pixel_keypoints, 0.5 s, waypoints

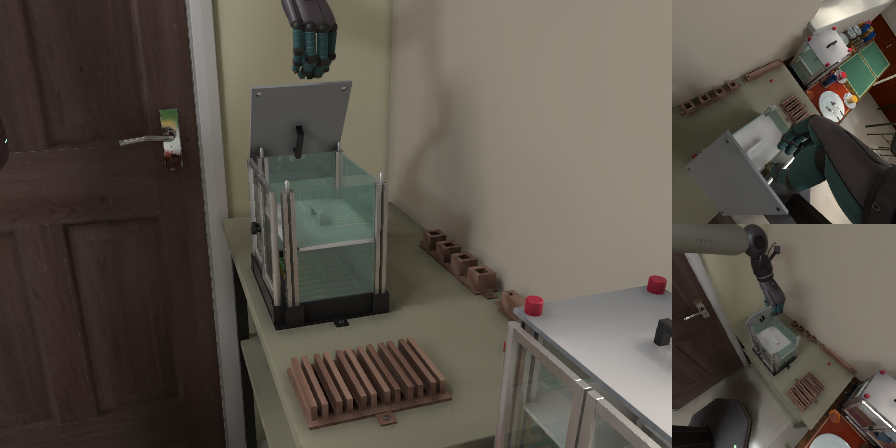R -44 -264 958, -18 75 64, 56 61 -56, 26, tips 15 26 124, 21 67 125, 4 67 125, -12 68 122, -27 70 109. Base. Camera 506, -1 -94 -35

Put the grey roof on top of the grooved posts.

R474168510465256522471277523t500500500i500500500m500500500r500500500l500500500 B500500499
